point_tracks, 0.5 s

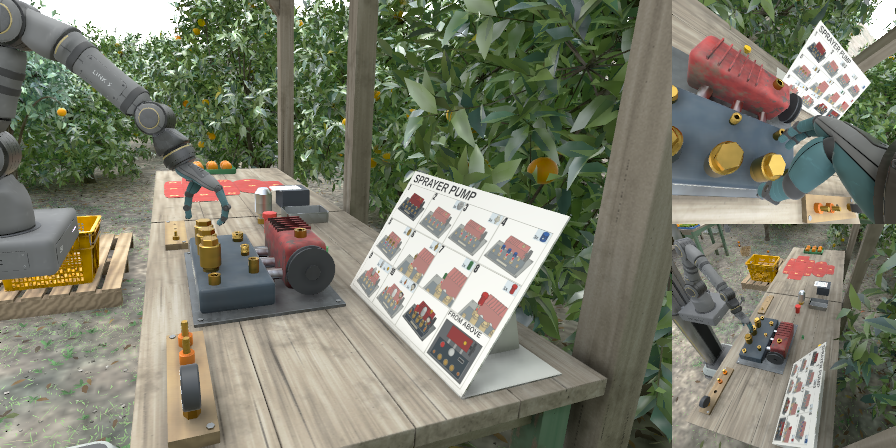R -275 -16 934, -13 95 28, 98 16 -10, 58, tips 12 4 104, 21 75 106, 5 74 105. Base. Camera 412, 3 -96 -27
0: (206.8, 159.0, 0.900)
1: (186.7, 212.7, 0.938)
2: (222.0, 218.6, 0.930)
3: (0.012, 0.004, 0.104)
4: (0.021, 0.075, 0.106)
5: (0.005, 0.074, 0.105)
base: (0.000, 0.000, 0.000)

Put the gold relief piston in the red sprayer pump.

0: (187.4, 145.8, 1.010)
1: (170.9, 194.8, 1.046)
2: (202.1, 199.3, 1.039)
4: (0.020, 0.074, 0.106)
